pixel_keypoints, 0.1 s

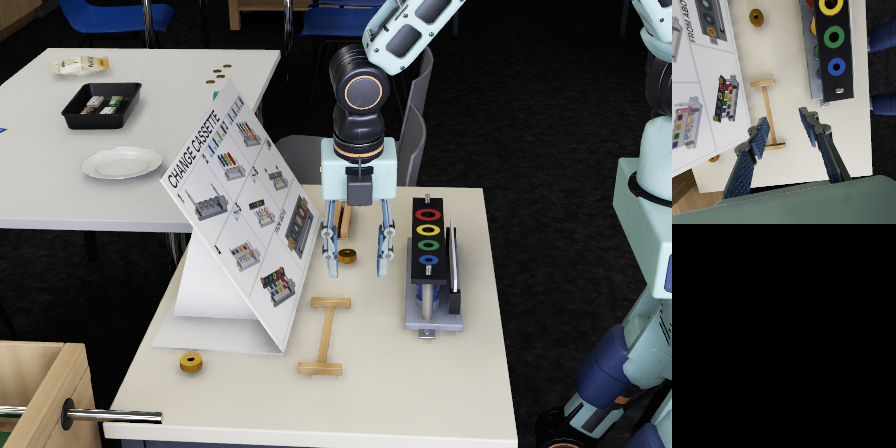R 30 50 1276, 1 80 60, 100 -2 1, 54. Base. Camera 1548, -2 -89 -45

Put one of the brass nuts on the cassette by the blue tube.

R496471465468577469523575471 B500500500
